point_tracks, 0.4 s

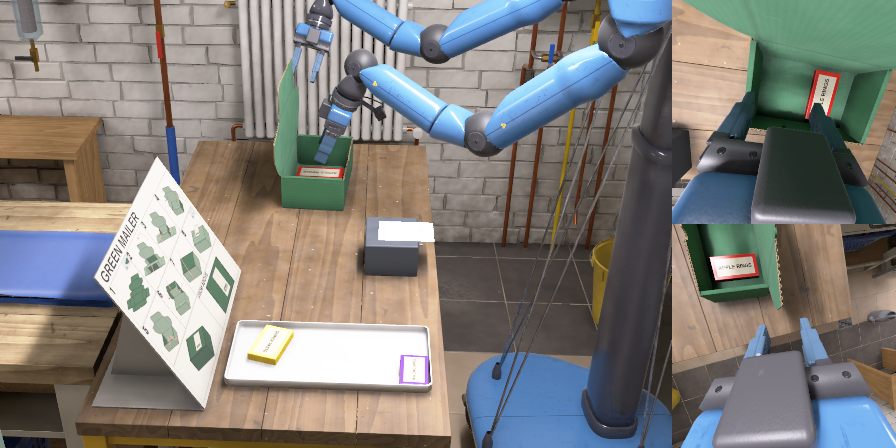R -86 -385 2238, -29 96 5, -96 -29 -4, 45. L -29 -176 2034, -38 78 50, 10 -51 86, 79. Base. Camera 1008, 0 -86 -51
0: (315.1, 28.6, 2.232)
1: (313.8, 77.4, 2.240)
2: (289.7, 70.0, 2.237)
10: (342.3, 104.7, 1.974)
11: (324.9, 139.1, 2.076)
12: (320.2, 157.3, 1.991)
base: (0.000, 0.000, 0.000)

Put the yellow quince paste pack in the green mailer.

0: (315.0, 28.6, 2.232)
1: (313.8, 77.4, 2.239)
2: (289.7, 70.1, 2.237)
10: (330.0, 123.7, 1.867)
11: (319.3, 161.8, 1.970)
12: (315.4, 182.1, 1.885)
